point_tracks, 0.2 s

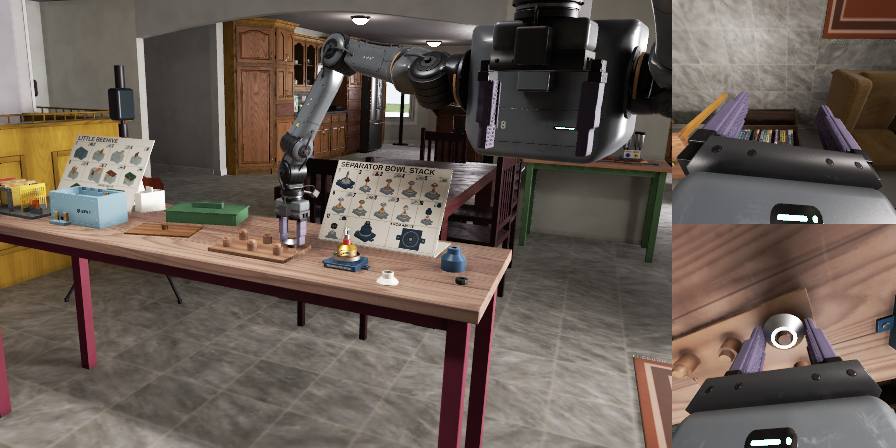R -132 46 1681, -2 97 24, 82 15 -55, 55. L 215 -91 604, -2 97 24, 82 16 -55, 94. Base. Camera 487, 2 -97 -24
0: (291.4, 199.2, 1.653)
1: (281.9, 236.0, 1.702)
2: (301.1, 240.1, 1.661)
10: (544.5, 23.2, 0.575)
11: (588.0, 143.6, 0.572)
12: (481.5, 135.9, 0.635)
base: (0.000, 0.000, 0.000)

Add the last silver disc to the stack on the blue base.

0: (291.4, 198.9, 1.652)
1: (282.1, 235.7, 1.701)
2: (300.9, 239.7, 1.661)
